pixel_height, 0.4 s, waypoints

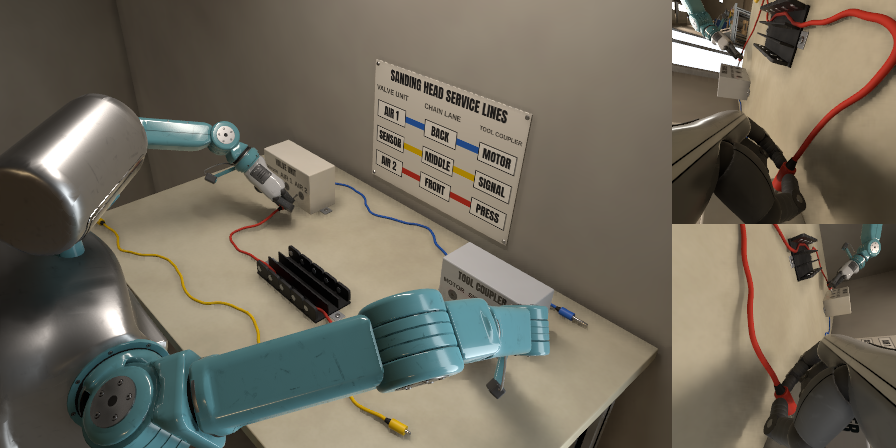R 260 748 725, 41 85 34, -65 0 76, 4, tips 18 33 106, 18 59 108, 6 45 63. L -123 746 1183, 40 85 35, -66 0 75, 4, tips 19 -33 107, 18 -58 108, 6 -45 63. Base. Camera 774, 0 56 83, 100 0 0

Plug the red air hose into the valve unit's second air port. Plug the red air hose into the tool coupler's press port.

R485345026500500500496t500505498i501493497m500500500 L287208024500500500496t500488493i503514491m500500500 B500500500
